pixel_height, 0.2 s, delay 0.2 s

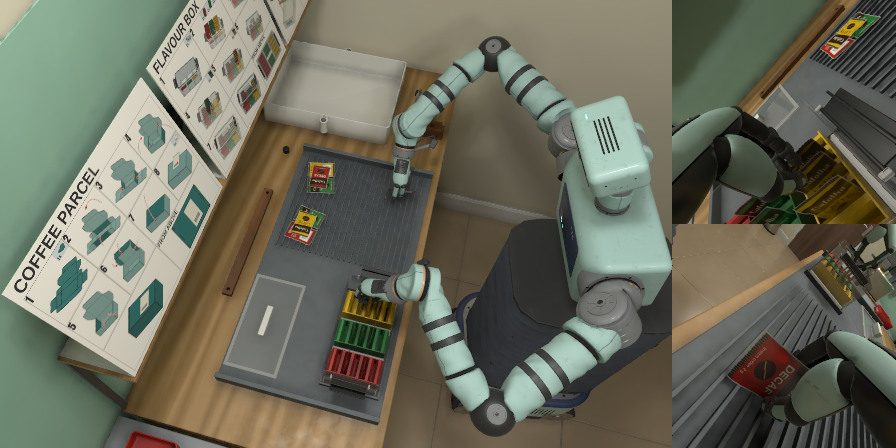R 215 1312 919, 1 100 1, -25 1 -97, 11, tips 13 27 105, 18 49 106, 3 52 105. L 112 1234 548, -4 100 2, 97 4 -26, 6, tips 13 -28 105, 18 -46 105, 4 -47 105. Base. Camera 1343, 2 85 52, 100 -2 0

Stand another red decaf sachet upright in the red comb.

R398191031499500500489t499508500i500493500m500492500 L370292144500500500502t500499500i500496500m500497501 B500500500
